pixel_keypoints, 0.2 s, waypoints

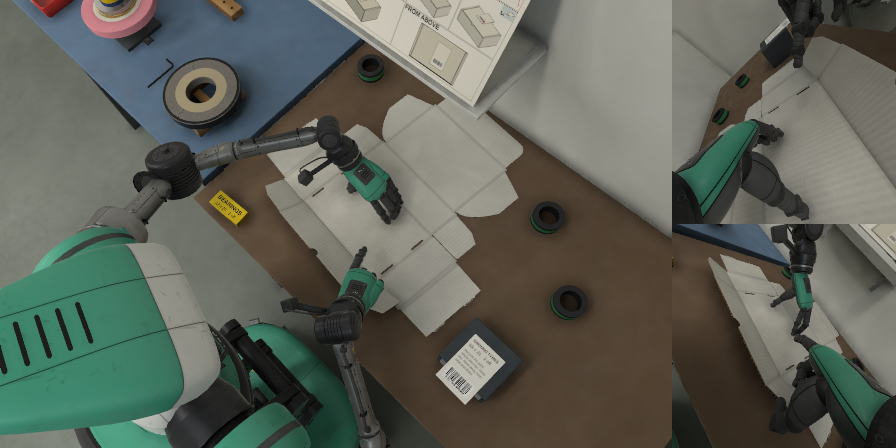R 44 149 1143, 12 36 93, 31 -90 31, 56, tips 16 21 107, 26 140 100, 6 44 74, -10 40 66, -21 39 60. L 79 -46 1272, 13 36 92, -74 -58 34, 96, tips 15 12 123, 21 -106 124, 4 -106 125, -13 -107 122, -28 -104 102. Base. Camera 1183, -11 -37 -92

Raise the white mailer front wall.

R493579532498607540513565523t500500500i500500499m500500500r500500500l500500501 L529441509514452507548494512t499500500i500500500m503507503r500500500 B500500500
